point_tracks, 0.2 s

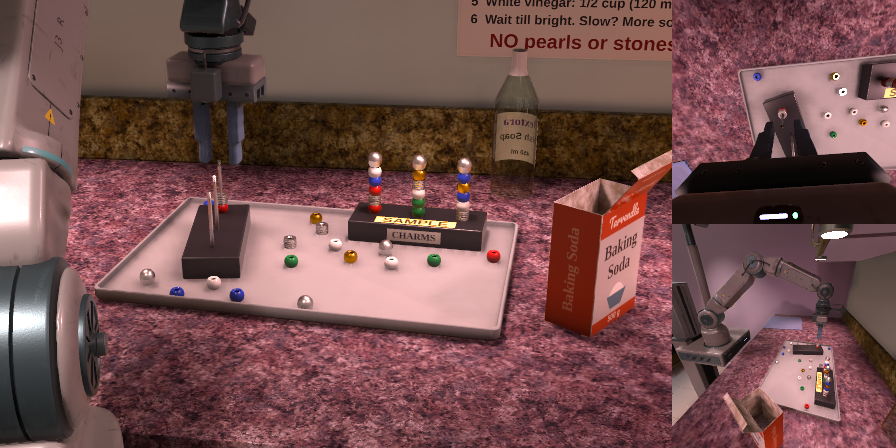R -143 -88 1205, 1 92 39, 97 9 -22, 28. Base. Camera 494, -1 -92 -39
0: (214.1, 56.3, 1.158)
1: (201.4, 150.5, 1.210)
2: (237.9, 153.2, 1.199)
base: (0.000, 0.000, 0.000)

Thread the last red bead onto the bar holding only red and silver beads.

0: (242.3, 38.7, 1.140)
1: (229.3, 134.8, 1.194)
2: (265.2, 138.4, 1.178)
